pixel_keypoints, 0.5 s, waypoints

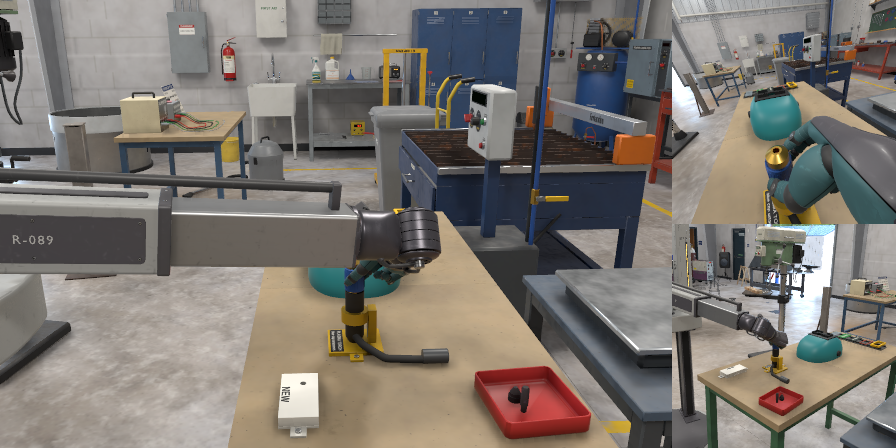R 37 94 1079, -62 59 52, 46 -27 85, 28, tips 16 26 122, 23 69 123, 6 70 122, -8 28 68, -17 30 59. Camera 553, -1 -95 -30

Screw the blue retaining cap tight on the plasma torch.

R552527474512579509526573490t506544475i498476493m499475489r500500495l500501499
